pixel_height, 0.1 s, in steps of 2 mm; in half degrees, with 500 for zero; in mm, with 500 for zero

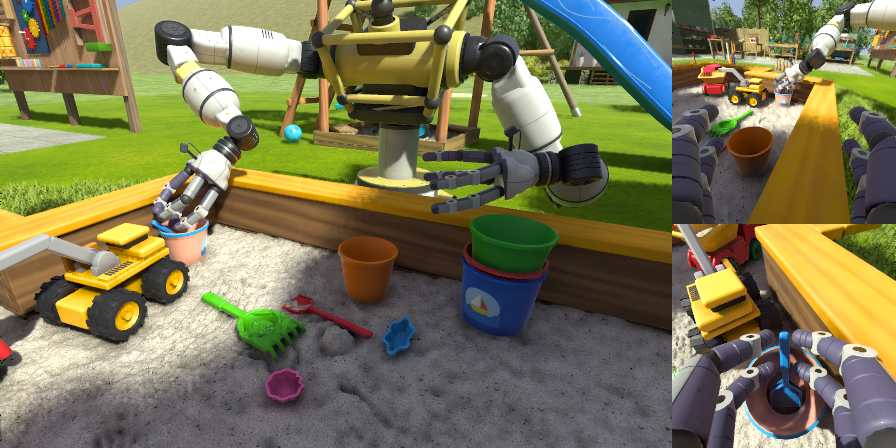R -489 402 995, -59 63 -50, -63 2 77, 26, tips 30 -26 234, 29 25 234, -29 25 234, -29 -25 234. L 254 266 909, -98 15 15, 14 -4 99, 202, tips 29 117 235, 29 -117 234, -29 -117 234, -29 117 234. Camera 599, 0 39 92, 100 0 0

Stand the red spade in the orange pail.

R169215100500500500502t500500500i500501500m500501500r500499500 L434179167
